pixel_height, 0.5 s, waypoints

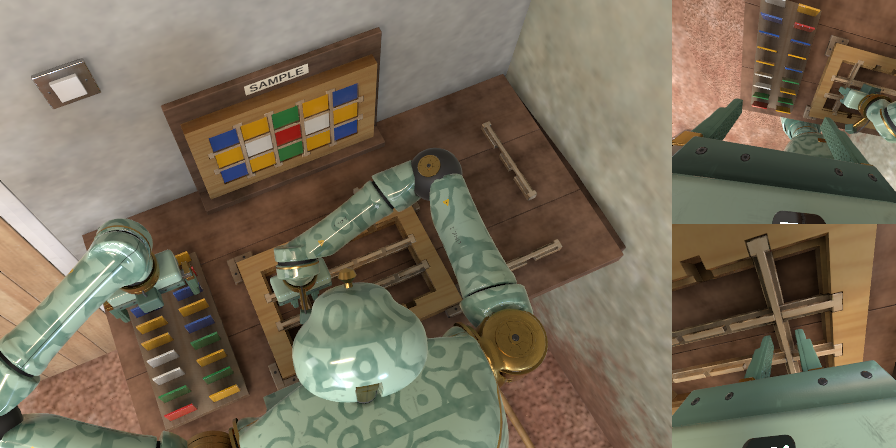R -94 1353 459, 0 100 0, -92 0 -39, 32. L -314 1071 360, 0 100 0, 92 0 39, 110. Base. Camera 1384, -2 91 42, 100 2 0

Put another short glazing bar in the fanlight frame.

R327258071499541500504 L159300313 B500500500
